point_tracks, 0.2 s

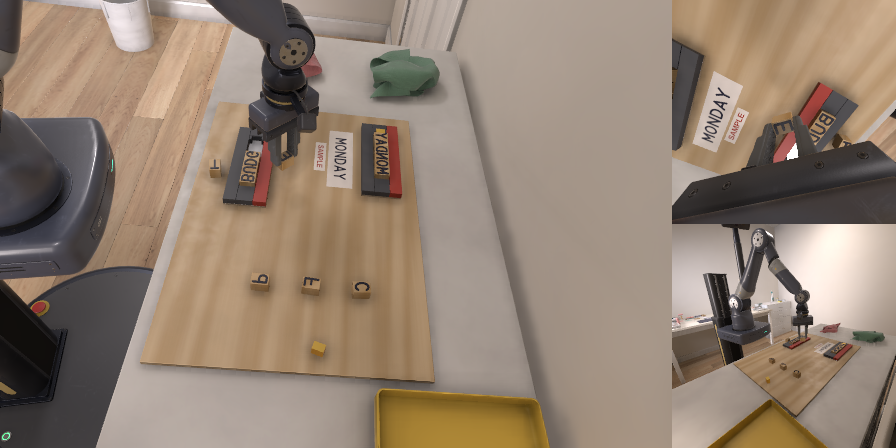R -93 -126 803, -10 60 79, -72 50 -47, 27. Camera 647, 10 -60 -79
0: (283.8, 97.2, 0.708)
1: (293.2, 146.9, 0.814)
2: (272.8, 158.2, 0.792)

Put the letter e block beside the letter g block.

0: (266.2, 85.9, 0.725)
1: (277.9, 139.5, 0.826)
2: (257.1, 143.3, 0.814)
